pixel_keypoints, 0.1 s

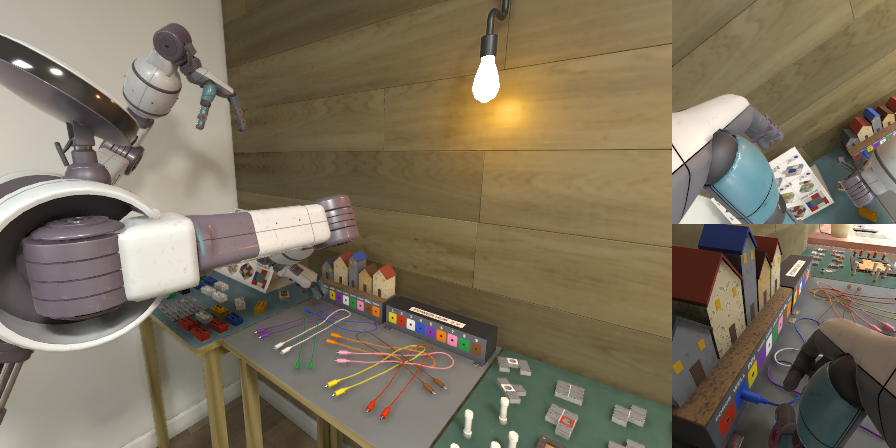R -72 265 1229, 32 79 53, 75 13 -65, 7, tips 24 39 133, 27 78 135, 9 54 93. L -359 -313 1067, 2 98 22, -69 17 -71, 119, tips 21 14 152, 30 -130 154, 6 -130 154. Base. Camera 570, -2 -98 -22

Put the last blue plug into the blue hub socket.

R469573478473607482482610484t500500500i500500500m500500499 L383291499365350499406352499 B500500500
